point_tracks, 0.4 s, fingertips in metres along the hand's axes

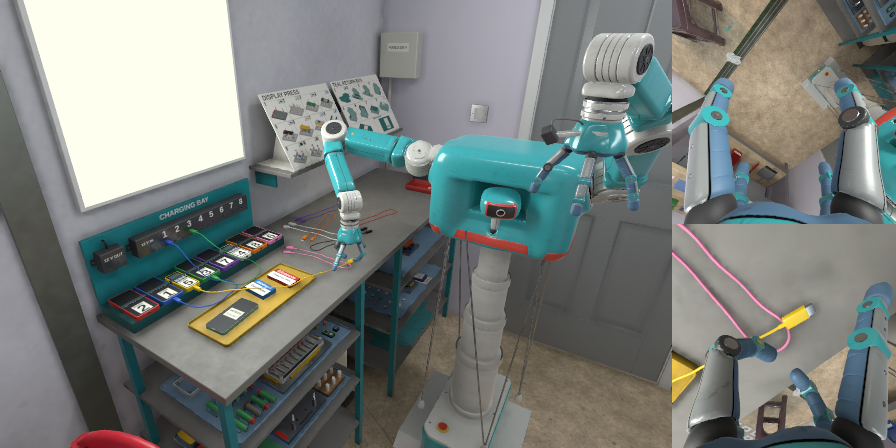R 48 122 1404, 2 91 42, 83 22 -51, 24, tips 0 -19 111, 95 0 110, 0 19 111, -96 0 109. L 414 -49 689, 1 91 42, -83 -23 51, 126, tips 0 73 123, 73 0 123, 0 -73 123, -73 0 123. Base. Camera 741, -2 -91 -42
0: (348.7, 227.0, 1.353)
1: (343.5, 256.8, 1.415)
2: (354.3, 260.2, 1.392)
3 thumb: (0.000, -0.019, 0.111)
4 index: (0.095, 0.000, 0.110)
5 middle: (0.000, 0.019, 0.111)
6 ring: (-0.096, 0.000, 0.109)
10: (599.5, 122.0, 0.638)
11: (533.9, 186.0, 0.726)
12: (632.7, 202.8, 0.652)
13 thumb: (0.000, 0.073, 0.123)
14 index: (0.073, 0.000, 0.123)
15 middle: (0.000, -0.073, 0.123)
16 ring: (-0.073, 0.000, 0.123)
base: (0.000, 0.000, 0.000)

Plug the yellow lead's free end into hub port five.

0: (349.1, 231.8, 1.360)
1: (344.8, 261.5, 1.420)
2: (353.2, 264.3, 1.403)
3 thumb: (0.000, -0.015, 0.111)
4 index: (0.096, 0.000, 0.109)
5 middle: (0.000, 0.015, 0.111)
6 ring: (-0.096, 0.000, 0.108)
10: (599.5, 122.0, 0.638)
11: (533.9, 186.1, 0.726)
12: (632.6, 202.9, 0.652)
